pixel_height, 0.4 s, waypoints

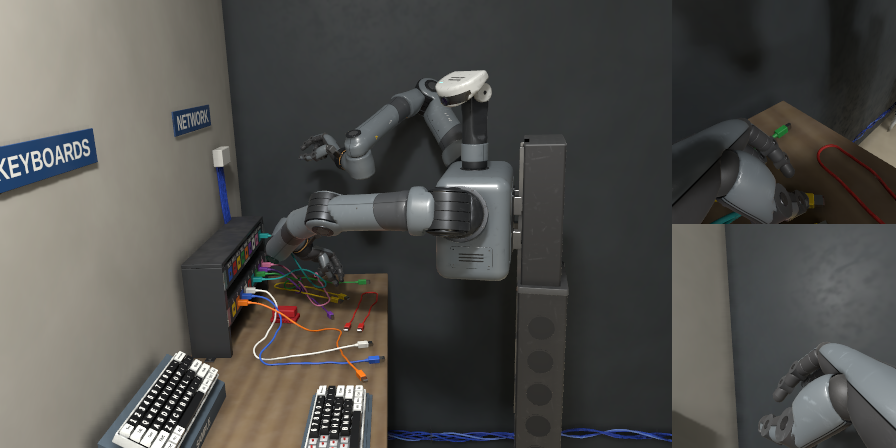R -103 235 1797, -85 31 42, 13 -66 74, 9, tips 26 28 124, 25 65 125, 6 44 75, -13 40 67. L -33 618 1723, 39 89 -24, -42 -6 -91, 9, tips 25 -29 124, 25 -65 124, 6 -43 75, -13 -40 67. Base. Camera 674, -1 25 97, 100 5 0

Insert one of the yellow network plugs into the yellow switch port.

R305152439500500500499t500500500i500500500m500500500r500500500 L332290038509494519500t500499500i500499500r500500500 B500500500
